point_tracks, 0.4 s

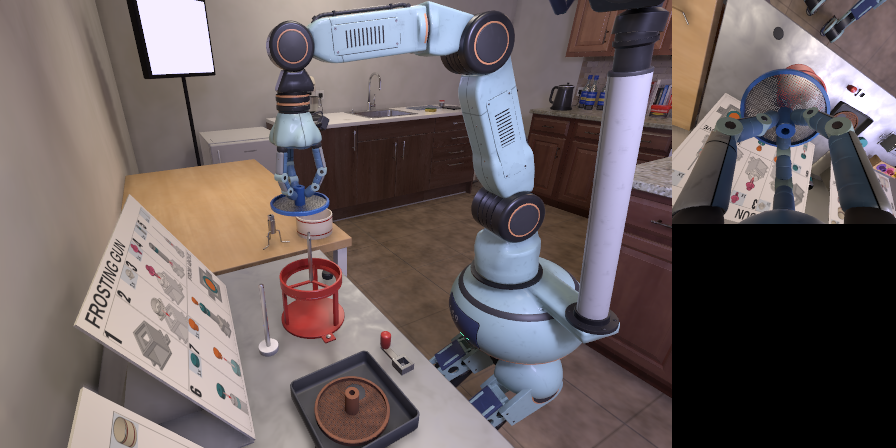R -73 -66 691, 1 90 43, 46 38 -81, 16, tips 0 -15 146, 15 8 146, -14 8 147. Base. Camera 498, -2 -91 -42
0: (293.6, 126.9, 0.640)
1: (294.3, 186.5, 0.706)
2: (301.1, 192.0, 0.677)
3: (0.000, -0.015, 0.146)
4: (0.015, 0.008, 0.146)
5: (-0.014, 0.008, 0.147)
base: (0.000, 0.000, 0.000)

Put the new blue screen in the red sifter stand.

0: (303.2, 148.5, 0.609)
1: (304.6, 210.2, 0.669)
2: (309.0, 214.1, 0.652)
3: (0.000, -0.003, 0.140)
4: (-0.002, -0.001, 0.136)
5: (0.004, -0.001, 0.137)
